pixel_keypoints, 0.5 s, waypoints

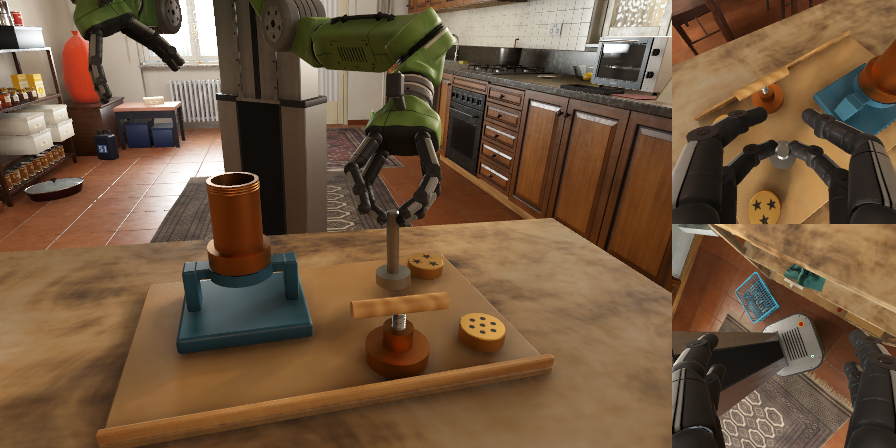R -362 -272 816, 47 83 30, -69 56 -46, 126, tips 18 -74 147, 18 74 147, -18 74 147, -18 -74 147. L 64 -16 528, -21 92 -32, -93 -8 37, 34, tips 18 25 146, 18 -25 146, -18 -13 143, -18 12 143. Base. Camera 328, 0 -92 -39

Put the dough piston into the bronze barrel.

R265186501339258499269304501 L582292346564453374595434319t500500500i500500500m500516492r500483492 B500500500
